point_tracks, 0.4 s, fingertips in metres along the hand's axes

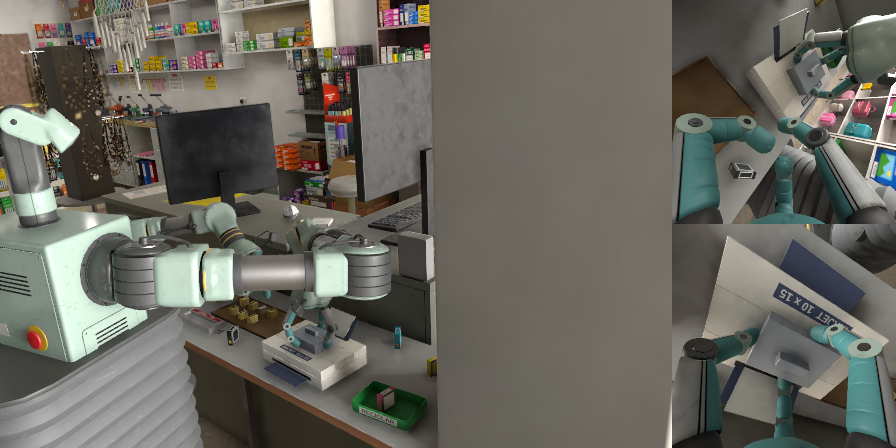R -48 261 1301, 7 95 30, -69 -17 71, 65, tips 0 -38 146, 36 21 146, -36 22 146. L -173 170 1400, 54 79 -29, 44 -56 -71, 10, tips 0 0 146, 16 -9 108, -17 -10 108. Base. Camera 699, -7 -95 -30
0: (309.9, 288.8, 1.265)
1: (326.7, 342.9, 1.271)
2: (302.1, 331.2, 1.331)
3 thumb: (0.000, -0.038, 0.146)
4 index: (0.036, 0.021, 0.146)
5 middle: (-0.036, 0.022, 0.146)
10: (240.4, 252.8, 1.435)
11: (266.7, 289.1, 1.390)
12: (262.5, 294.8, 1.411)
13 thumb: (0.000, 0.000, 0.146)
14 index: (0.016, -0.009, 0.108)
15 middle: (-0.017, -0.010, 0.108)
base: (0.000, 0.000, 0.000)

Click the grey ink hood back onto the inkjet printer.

0: (310.0, 297.2, 1.272)
1: (324.5, 350.1, 1.282)
2: (304.3, 340.4, 1.331)
3 thumb: (0.000, -0.010, 0.136)
4 index: (-0.001, -0.001, 0.129)
5 middle: (0.001, 0.000, 0.129)
10: (240.5, 252.8, 1.435)
11: (266.8, 289.1, 1.390)
12: (262.5, 294.8, 1.411)
13 thumb: (0.000, 0.000, 0.147)
15 middle: (-0.016, -0.009, 0.109)
base: (0.000, 0.000, 0.001)
